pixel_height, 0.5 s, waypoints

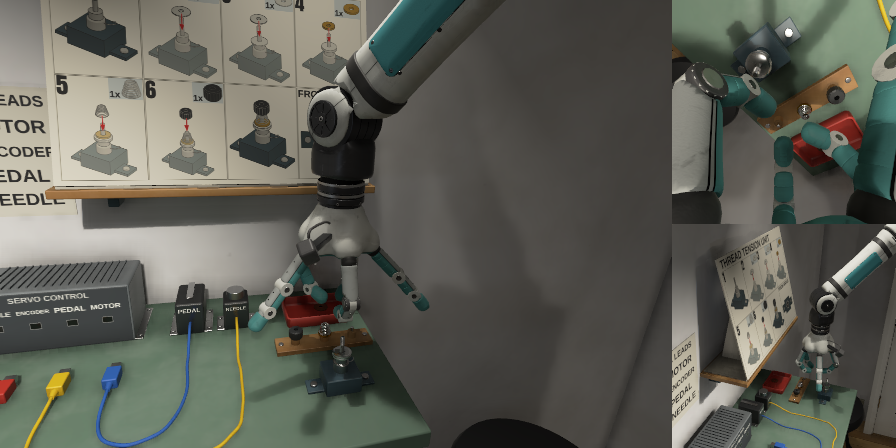R 12 275 468, 0 100 -1, -27 1 96, 31, tips 0 -24 132, 109 -35 133, 14 19 133, -14 19 132, -113 -37 129. Camera 368, 2 31 95, 100 -5 0

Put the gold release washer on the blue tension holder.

R324317046500500500501i504499496m500500499r500500500l500500500
